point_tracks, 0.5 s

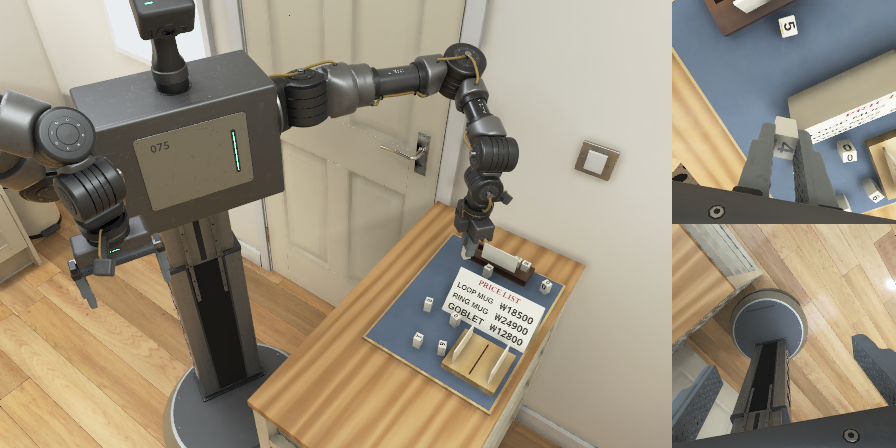R -342 103 915, 1 73 68, -88 33 -34, 110. L 327 61 1372, 0 73 68, 24 66 -71, 17. Base. Camera 1129, 0 -73 -68
0: (107.8, 233.0, 0.833)
1: (167.2, 271.2, 0.937)
2: (87.9, 299.9, 0.892)
10: (475.4, 211.4, 1.290)
11: (469.9, 252.6, 1.359)
12: (463.8, 242.4, 1.385)
base: (0.000, 0.000, 0.000)

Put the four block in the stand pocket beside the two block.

0: (107.7, 233.0, 0.833)
1: (167.1, 271.2, 0.937)
2: (87.8, 299.9, 0.892)
10: (509.0, 198.3, 1.325)
11: (498.5, 236.8, 1.400)
12: (499.6, 231.6, 1.414)
